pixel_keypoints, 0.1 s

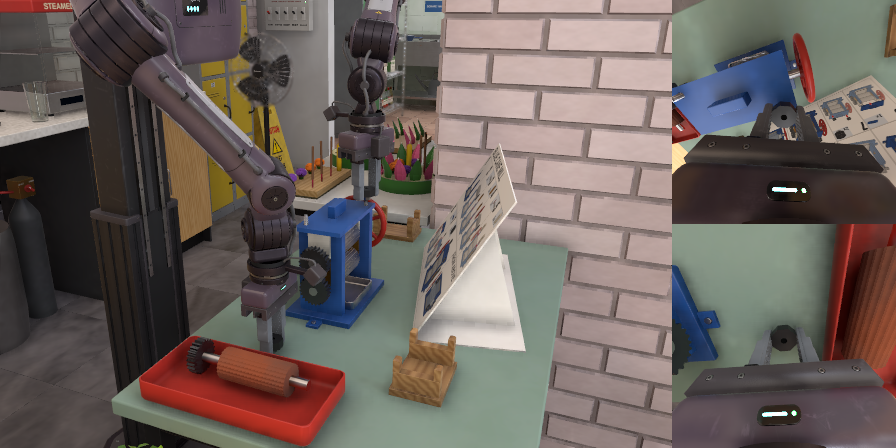R -107 199 1011, 0 94 35, -38 32 -87, 33. L 59 -64 1168, 0 94 34, 71 -24 66, 32. Base. Camera 552, 0 -94 -35

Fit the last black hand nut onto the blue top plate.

R433577501438669486434678515 L530359500533448491526451509 B500500500
